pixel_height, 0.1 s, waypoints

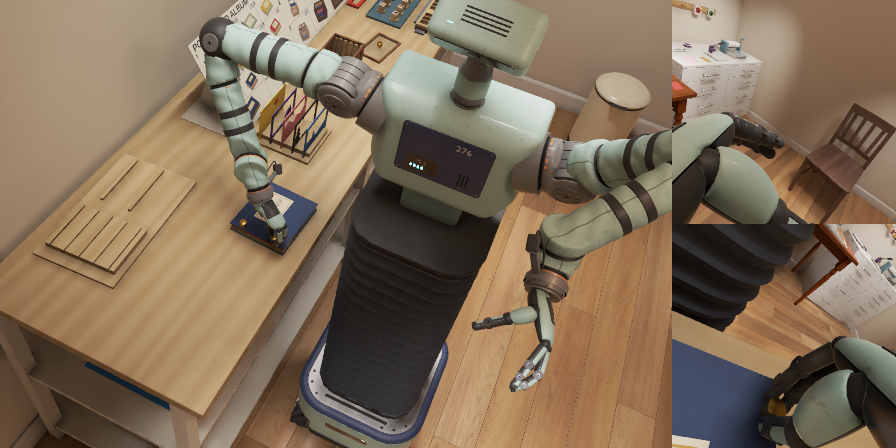R -5 1283 1015, 0 100 0, 58 0 -81, 9, tips 13 27 104, 20 49 105, 5 49 105. L 330 824 467, -81 44 -38, -46 -9 88, 81, tips 13 10 103, 18 -89 104, 3 -89 105. Base. Camera 1322, 9 76 64, 99 -11 0

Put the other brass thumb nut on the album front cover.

R273236039499500500491t500512496i499494498m500496498 L496353498500500500500 B500500500
